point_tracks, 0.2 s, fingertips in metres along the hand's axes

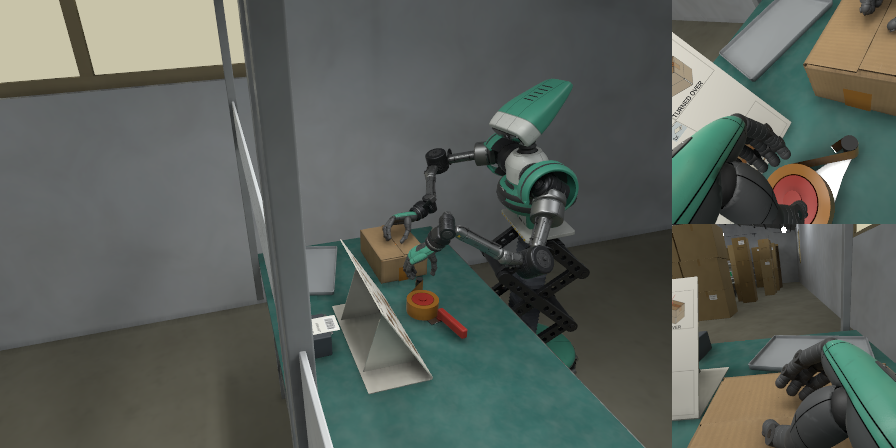R 230 56 1854, -26 89 -36, -95 -30 -4, 34, tips 16 22 124, 21 71 125, 4 71 125, -12 72 122, -29 74 109. L 292 160 1606, 24 82 53, 91 -1 -41, 46, tips 15 -17 124, 21 -78 126, 4 -78 125, -12 -78 122, -27 -80 109. Base. Camera 1021, -5 -89 -45
0: (401.3, 210.0, 1.898)
1: (401.3, 239.6, 1.856)
2: (388.0, 235.4, 1.853)
3 thumb: (0.016, 0.022, 0.124)
4 index: (0.021, 0.071, 0.125)
5 middle: (0.004, 0.071, 0.125)
6 ring: (-0.012, 0.072, 0.122)
7 little: (-0.029, 0.074, 0.109)
10: (416.9, 242.4, 1.543)
11: (432.3, 271.2, 1.593)
12: (412.8, 270.6, 1.620)
13 thumb: (0.015, -0.017, 0.124)
14 index: (0.021, -0.078, 0.126)
15 middle: (0.004, -0.078, 0.125)
16 ring: (-0.012, -0.078, 0.122)
17 little: (-0.027, -0.080, 0.109)
base: (0.000, 0.000, 0.000)

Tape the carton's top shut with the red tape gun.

0: (401.3, 211.0, 1.899)
1: (401.3, 240.5, 1.857)
2: (388.1, 236.5, 1.855)
3 thumb: (0.013, 0.022, 0.124)
7 little: (-0.032, 0.070, 0.109)
10: (422.7, 250.3, 1.509)
11: (438.9, 276.2, 1.569)
12: (419.2, 279.0, 1.584)
13 thumb: (0.015, -0.016, 0.124)
14 index: (0.021, -0.077, 0.126)
15 middle: (0.004, -0.077, 0.125)
